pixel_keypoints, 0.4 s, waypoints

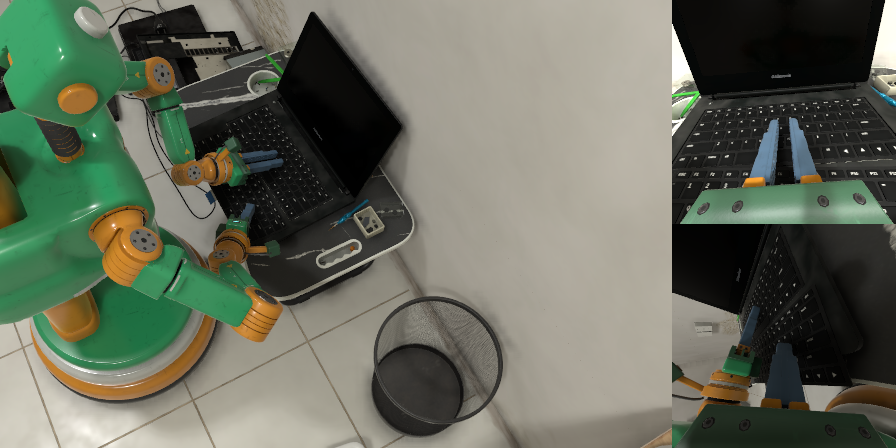R -187 -30 1526, 11 -48 87, -12 86 49, 0. L -139 -148 1596, 73 -19 66, 53 76 -36, 15. Camera 1649, 6 -45 -89

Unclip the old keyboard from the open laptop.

R401519502414473503413485503 L395410497441407498435394496
